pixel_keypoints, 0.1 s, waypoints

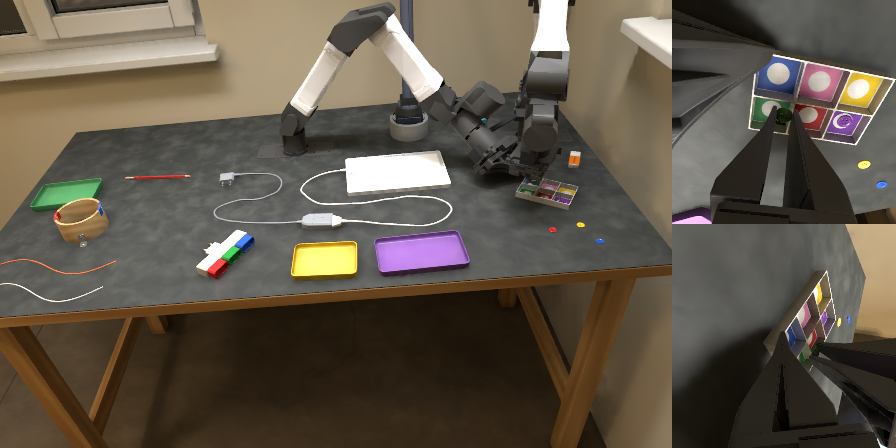R 430 -117 1188, 62 77 -16, 30 -42 -86, 0. L 428 -97 1139, 9 79 61, 83 28 -49, 14. Camera 1474, -9 -79 -61

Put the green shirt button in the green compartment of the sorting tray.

R654361500687424500692417500 L698362503696438505683433502
